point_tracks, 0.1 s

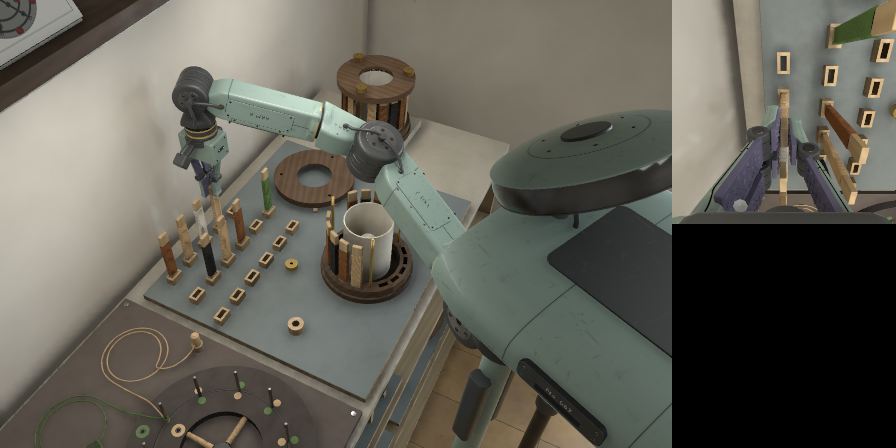R -267 -80 1340, 0 70 72, 88 33 -33, 7. Base. Camera 1916, 0 -70 -72
0: (202.9, 142.3, 1.254)
1: (206.4, 184.1, 1.345)
2: (216.7, 188.0, 1.336)
base: (0.000, 0.000, 0.000)

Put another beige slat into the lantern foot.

0: (201.8, 135.6, 1.242)
1: (206.8, 178.8, 1.332)
2: (214.5, 181.7, 1.325)
